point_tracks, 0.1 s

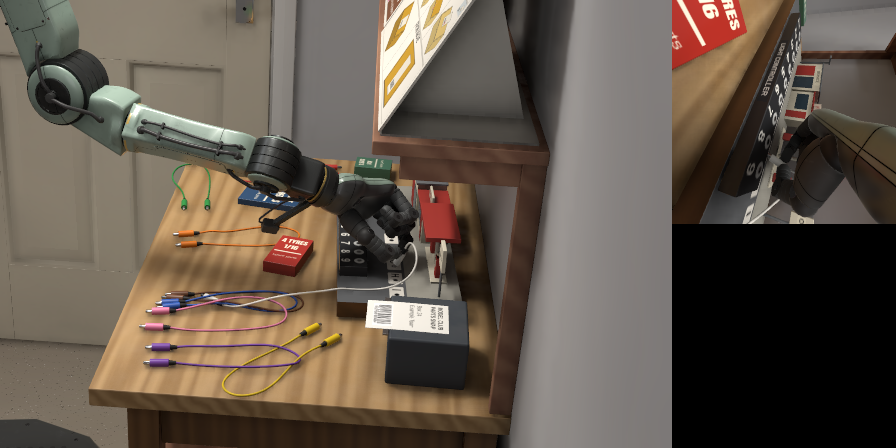R 111 47 1766, 67 74 -9, 50 -36 79, 0, tips 22 41 128, 25 65 132, 8 53 80, -13 50 72. Camera 866, 5 -90 -44
0: (354.2, 196.8, 1.777)
1: (402.3, 255.2, 1.759)
2: (408.0, 250.4, 1.774)
3: (0.022, 0.041, 0.128)
4: (0.025, 0.065, 0.132)
5: (0.008, 0.053, 0.080)
6: (-0.013, 0.050, 0.072)

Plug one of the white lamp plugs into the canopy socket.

0: (352.9, 196.6, 1.779)
1: (401.0, 255.0, 1.760)
2: (406.7, 250.2, 1.776)
3: (0.023, 0.044, 0.127)
4: (0.025, 0.063, 0.130)
5: (0.008, 0.052, 0.081)
